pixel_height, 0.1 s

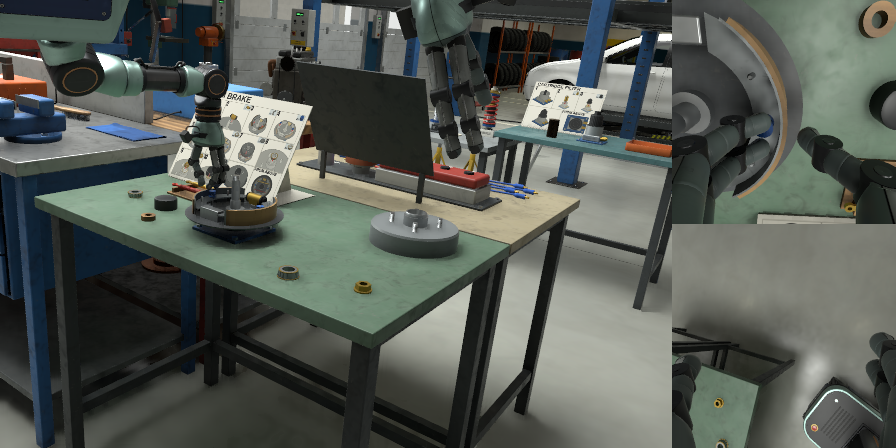R 160 85 683, 44 90 9, -31 25 -92, 126, tips 0 -75 146, 12 74 147, -12 74 147. L -279 390 1445, 1 100 -1, -81 1 58, 21, tips 0 19 146, 12 -18 147, -12 -19 147. Base. Camera 490, 3 31 95, 100 -8 0

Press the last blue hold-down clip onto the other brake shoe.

R473114405i500500500m500500500 L206184092500500501500t500501500i500499500m500500500 B500500500
